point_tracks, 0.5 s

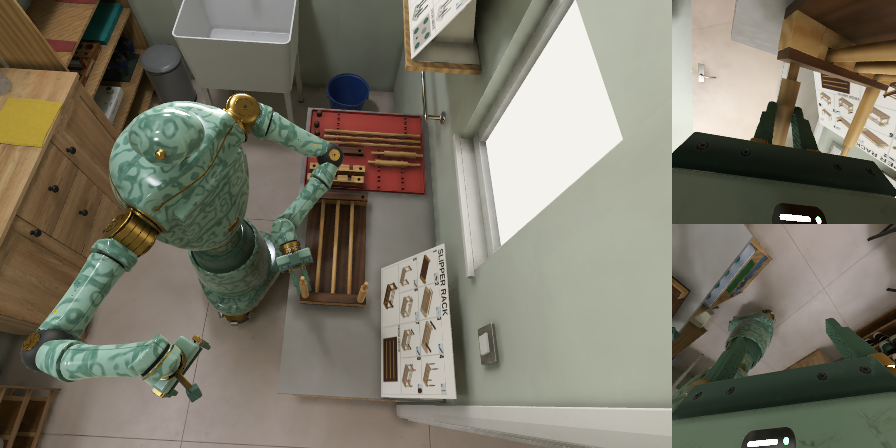R -354 347 915, -3 43 90, -51 77 -38, 110. L -102 207 1207, 33 93 -18, 94 -30 17, 22. Base. Camera 1297, 3 -43 -90
0: (170.6, 362.3, 0.807)
1: (205.7, 343.1, 0.940)
2: (170.1, 392.5, 0.890)
10: (291.3, 252.6, 1.229)
11: (309.3, 285.9, 1.210)
12: (296.6, 290.3, 1.203)
base: (0.000, 0.000, 0.000)

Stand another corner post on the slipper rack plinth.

0: (170.7, 362.2, 0.807)
1: (205.7, 343.0, 0.940)
2: (170.1, 392.4, 0.890)
10: (291.5, 253.2, 1.234)
11: (306.1, 287.5, 1.214)
12: (300.0, 289.6, 1.211)
